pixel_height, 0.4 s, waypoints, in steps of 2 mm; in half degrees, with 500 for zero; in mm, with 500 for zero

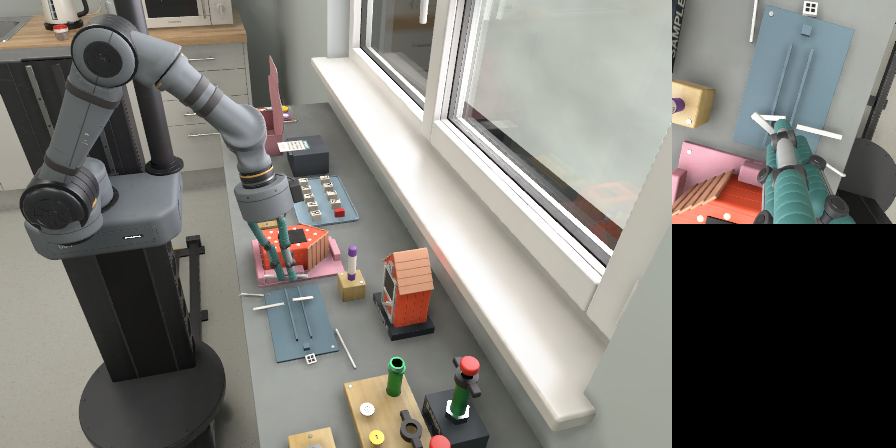R -90 647 731, 23 96 -17, -31 -9 -95, 14. Camera 1557, 1 58 81, 100 -1 0

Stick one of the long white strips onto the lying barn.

R289236465508445525498
